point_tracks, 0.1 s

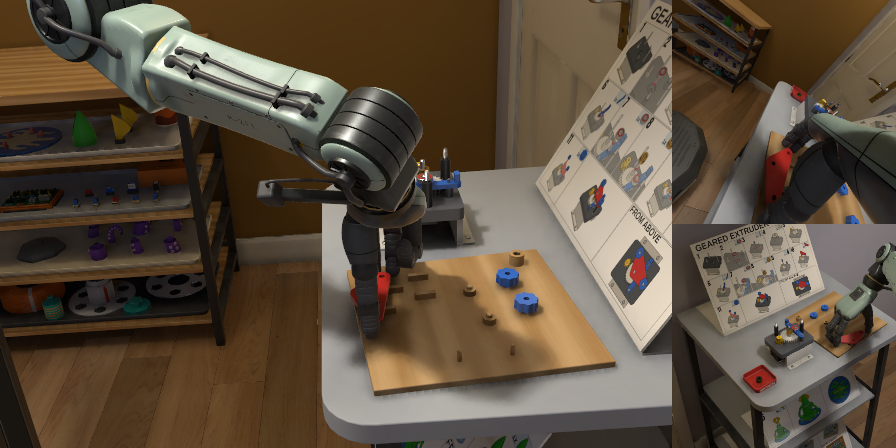R 46 76 853, 7 89 45, 17 -46 87, 104, tips 19 -5 148, 30 117 150, 8 118 150, -13 49 79. Camera 483, -7 -89 -45
0: (371.1, 193.8, 0.799)
1: (369.1, 321.0, 0.799)
2: (382.1, 262.3, 0.907)
3: (0.019, -0.005, 0.148)
4: (0.030, 0.117, 0.150)
5: (0.008, 0.118, 0.150)
6: (-0.013, 0.049, 0.079)

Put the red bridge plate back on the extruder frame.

0: (371.1, 193.7, 0.799)
1: (369.8, 318.2, 0.803)
2: (381.6, 264.5, 0.903)
3: (0.019, 0.000, 0.148)
4: (0.030, 0.112, 0.150)
5: (0.008, 0.112, 0.150)
6: (-0.013, 0.049, 0.080)
